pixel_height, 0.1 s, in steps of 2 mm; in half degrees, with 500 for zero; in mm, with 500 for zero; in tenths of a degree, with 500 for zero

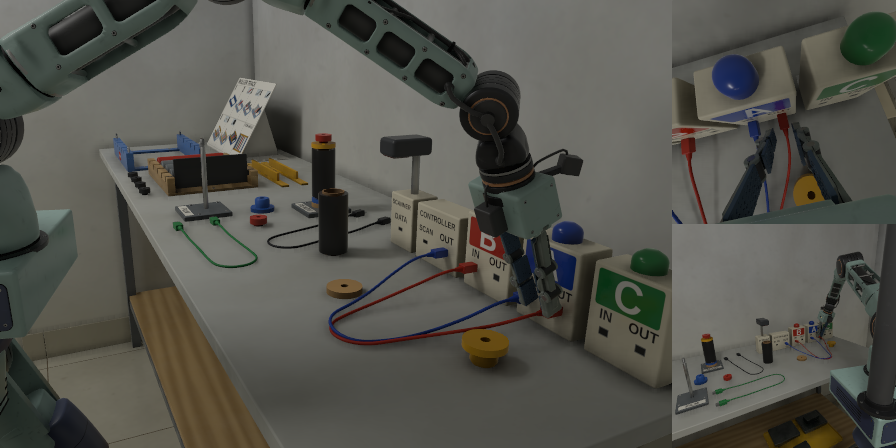R 277 325 744, 35 92 17, 44 0 -90, 30. Base. Camera 1244, 0 29 96, 100 0 0

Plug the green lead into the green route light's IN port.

R506275470500495500500 B500500500
